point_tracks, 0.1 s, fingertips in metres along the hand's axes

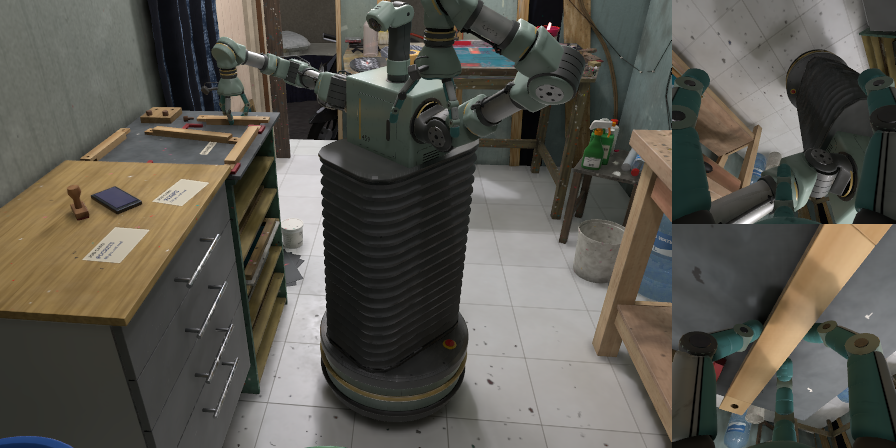R -370 -386 1970, 2 86 51, 12 -50 85, 41, tips 0 -31 147, 23 14 146, -23 14 146. L 204 -221 1132, 2 86 50, -99 -6 14, 142, tips 0 82 147, 71 -41 147, -71 -41 147. Base. Camera 1599, -2 -86 -51
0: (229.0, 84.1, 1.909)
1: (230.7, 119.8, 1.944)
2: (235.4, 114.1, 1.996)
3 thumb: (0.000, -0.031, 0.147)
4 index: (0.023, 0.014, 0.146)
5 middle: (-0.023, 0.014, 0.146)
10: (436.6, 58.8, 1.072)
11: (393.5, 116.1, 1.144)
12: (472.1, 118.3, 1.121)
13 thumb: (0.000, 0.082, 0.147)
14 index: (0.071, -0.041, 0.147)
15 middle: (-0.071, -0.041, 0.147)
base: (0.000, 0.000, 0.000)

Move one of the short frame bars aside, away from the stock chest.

0: (229.1, 84.3, 1.910)
1: (230.6, 120.0, 1.943)
2: (235.6, 114.0, 1.998)
3 thumb: (0.000, -0.033, 0.147)
4 index: (0.025, 0.015, 0.146)
5 middle: (-0.025, 0.015, 0.146)
10: (436.5, 58.8, 1.072)
11: (393.4, 116.0, 1.144)
12: (472.0, 118.3, 1.121)
